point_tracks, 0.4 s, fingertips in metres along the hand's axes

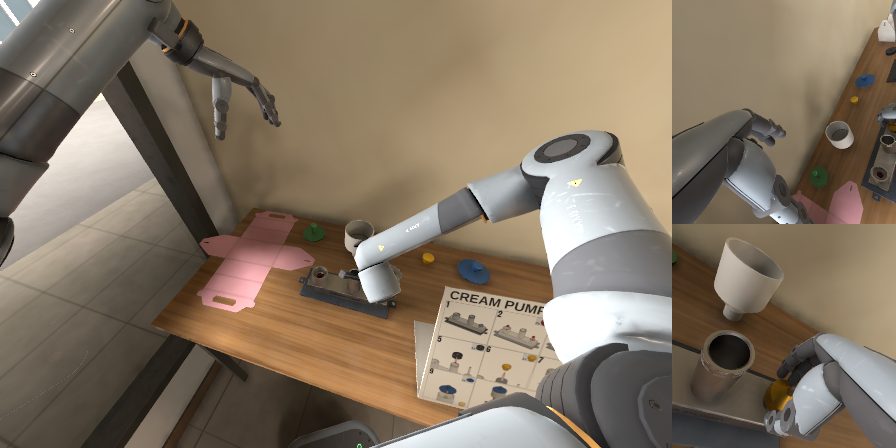R 133 196 681, 0 71 70, 53 -60 60, 43, tips 17 17 123, 26 76 124, 6 77 125, -13 40 67. L -180 -202 461, 1 73 69, -75 46 -48, 96, tips 17 13 122, 29 -106 123, 6 -107 125, -18 -107 121. Base. Camera 1504, 0 -73 -69
0: (385.3, 264.5, 0.597)
1: (374.5, 295.5, 0.663)
2: (383.0, 279.7, 0.700)
3 thumb: (0.017, 0.017, 0.123)
4 index: (0.026, 0.076, 0.124)
5 middle: (0.006, 0.077, 0.125)
6 ring: (-0.013, 0.040, 0.067)
10: (227.9, 51.7, 0.378)
11: (219.5, 132.3, 0.433)
12: (272.3, 118.1, 0.489)
13 thumb: (0.017, 0.013, 0.122)
14 index: (0.029, -0.106, 0.123)
15 middle: (0.006, -0.107, 0.125)
16 ring: (-0.018, -0.107, 0.121)
base: (0.000, 0.000, 0.000)

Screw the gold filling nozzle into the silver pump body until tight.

0: (385.2, 264.2, 0.598)
1: (376.0, 292.2, 0.670)
2: (381.5, 282.1, 0.694)
3 thumb: (0.017, 0.024, 0.124)
4 index: (0.026, 0.071, 0.125)
5 middle: (0.006, 0.071, 0.124)
6 ring: (-0.013, 0.040, 0.066)
10: (227.9, 51.5, 0.378)
11: (219.5, 132.1, 0.433)
12: (272.3, 117.9, 0.488)
